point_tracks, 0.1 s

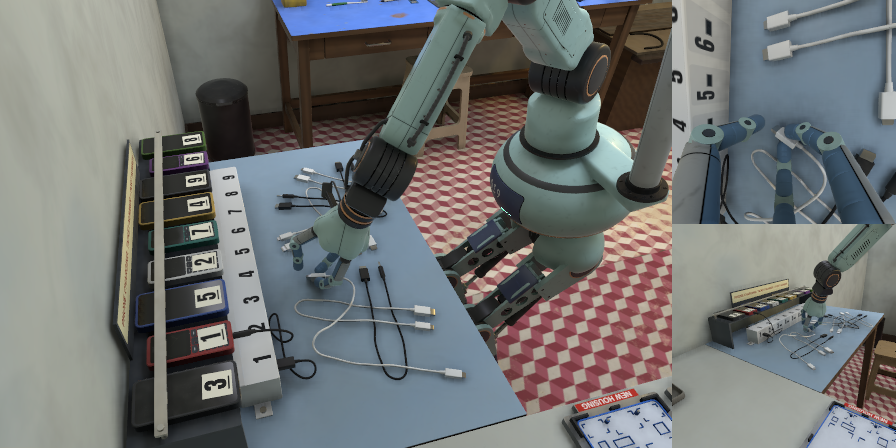R -33 83 888, -41 65 64, 90 39 18, 24, tips 0 -33 147, 8 5 147, -15 9 147. Base. Camera 672, 0 -75 -66
0: (345.1, 226.4, 0.811)
1: (305.0, 265.6, 0.884)
2: (327.6, 275.0, 0.892)
3: (0.000, -0.033, 0.147)
4: (0.008, 0.005, 0.147)
5: (-0.015, 0.009, 0.147)
base: (0.000, 0.000, 0.000)

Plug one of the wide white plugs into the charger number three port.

0: (345.1, 226.5, 0.811)
1: (304.6, 265.5, 0.884)
2: (328.1, 275.2, 0.892)
3: (0.000, -0.035, 0.147)
4: (0.004, 0.002, 0.145)
5: (-0.020, 0.012, 0.146)
